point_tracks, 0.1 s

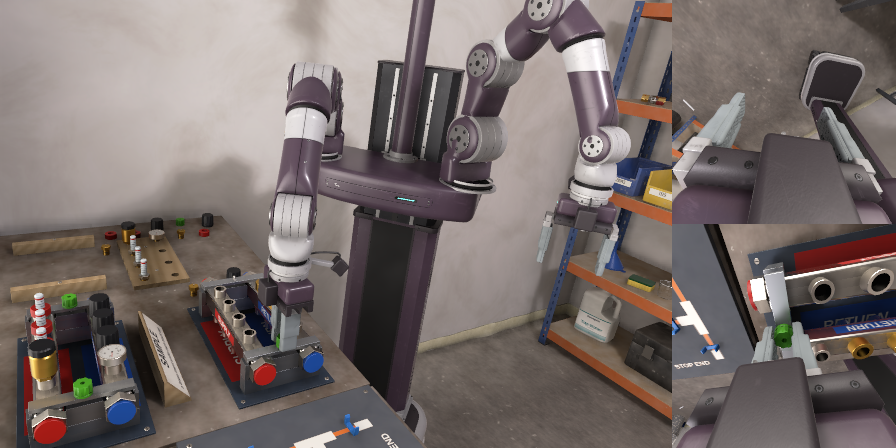R -89 194 874, -10 93 36, -50 -36 79, 23. L 444 70 972, -10 93 36, -93 -22 29, 94. Base. Camera 600, 10 -93 -36
0: (287.7, 274.2, 0.831)
1: (288.4, 343.6, 0.857)
2: (277.8, 330.3, 0.891)
10: (586.5, 200.4, 0.928)
11: (537.3, 252.9, 0.988)
12: (601.3, 267.3, 0.955)
base: (0.000, 0.000, 0.000)

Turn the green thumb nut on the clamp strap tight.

0: (287.4, 274.4, 0.831)
1: (282.2, 343.7, 0.856)
2: (283.2, 330.8, 0.892)
10: (586.3, 200.3, 0.928)
11: (537.1, 252.8, 0.988)
12: (601.1, 267.2, 0.955)
